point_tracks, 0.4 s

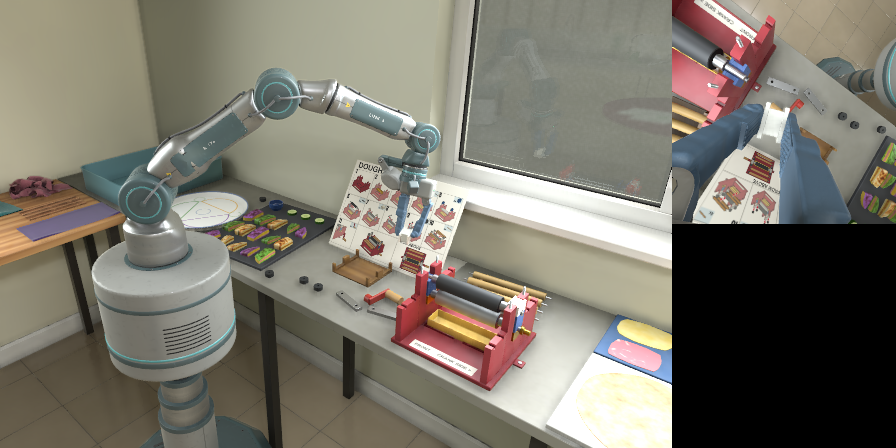R 173 19 1385, -17 96 24, -91 -25 34, 27. Base. Camera 838, 0 -90 -43
0: (410.3, 185.9, 1.356)
1: (409.2, 232.5, 1.377)
2: (392.5, 228.0, 1.393)
base: (0.000, 0.000, 0.000)

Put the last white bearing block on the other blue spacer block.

0: (434.2, 198.2, 1.300)
1: (428.8, 246.6, 1.313)
2: (416.0, 242.1, 1.333)
